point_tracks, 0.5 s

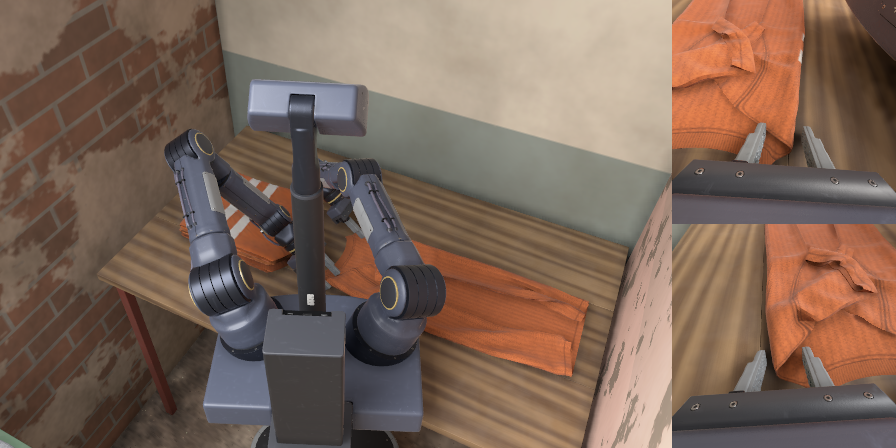R 88 12 1843, 66 71 24, -45 63 -63, 47. L -15 149 1710, 66 71 24, -46 63 -63, 46. Base. Camera 1340, 0 -70 -71
0: (337.9, 198.0, 1.814)
1: (369.5, 220.0, 1.863)
2: (360.0, 234.4, 1.822)
10: (300.0, 246.5, 1.681)
11: (324.0, 285.5, 1.689)
12: (335.0, 268.9, 1.730)
base: (0.000, 0.000, 0.000)

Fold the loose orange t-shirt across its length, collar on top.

0: (337.8, 199.2, 1.818)
1: (369.3, 221.1, 1.867)
2: (359.8, 235.4, 1.826)
10: (300.1, 247.4, 1.684)
11: (324.0, 286.4, 1.692)
12: (335.0, 269.8, 1.733)
